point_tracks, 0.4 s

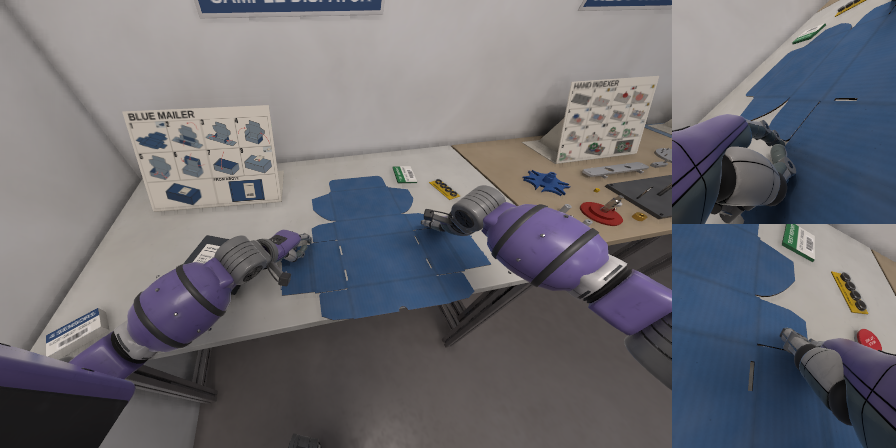R 277 71 629, -7 82 57, 30 -53 79, 29, tips 55 104 74, 27 142 99, 4 155 100, -18 145 97. L -113 98 625, 6 56 82, -35 79 -51, 0, tips 33 -78 94, 29 -112 119, 5 -40 64, -10 -37 58. Base. Head 12 47. Camera 1380, 0 -68 -73
0: (448.8, 212.1, 0.561)
1: (434.1, 253.9, 0.610)
2: (433.1, 243.0, 0.649)
3: (0.055, 0.104, 0.074)
4: (0.027, 0.142, 0.099)
5: (0.004, 0.155, 0.100)
6: (-0.018, 0.145, 0.097)
10: (283.8, 235.9, 0.526)
11: (293.0, 261.2, 0.620)
12: (296.2, 255.0, 0.630)
13: (0.033, -0.078, 0.094)
14: (0.029, -0.112, 0.119)
15: (0.005, -0.040, 0.064)
16: (-0.010, -0.037, 0.058)
base: (0.000, 0.000, 0.000)
head: (0.211, 0.822)

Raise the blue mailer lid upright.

0: (455.2, 219.7, 0.540)
1: (440.6, 263.3, 0.584)
2: (438.1, 251.8, 0.624)
4: (0.027, 0.144, 0.097)
5: (0.005, 0.152, 0.104)
10: (285.2, 250.3, 0.495)
11: (294.0, 275.6, 0.587)
12: (297.3, 268.8, 0.598)
13: (0.033, -0.078, 0.095)
14: (0.029, -0.110, 0.120)
16: (-0.009, -0.037, 0.058)
